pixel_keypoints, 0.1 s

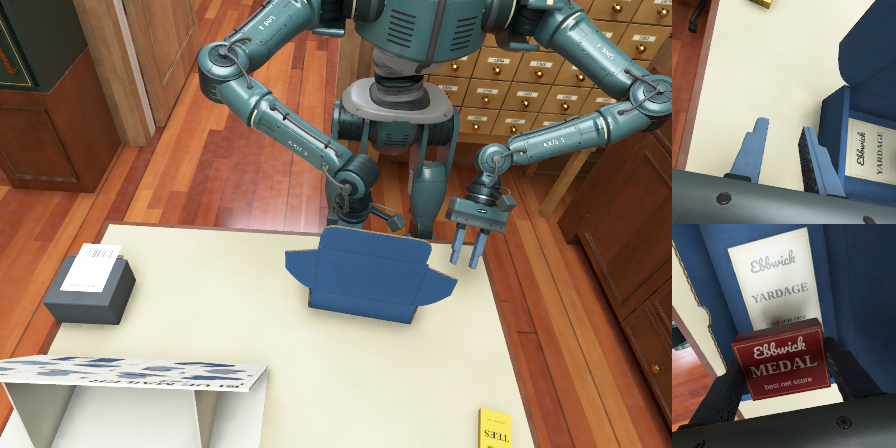R 22 60 898, -7 68 73, -15 72 -68, 70. L 261 74 897, -23 96 14, -97 -22 -4, 30. Base. Camera 809, 8 -67 -74

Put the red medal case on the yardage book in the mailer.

R515484503512522501507568506 L642468500 B500500500
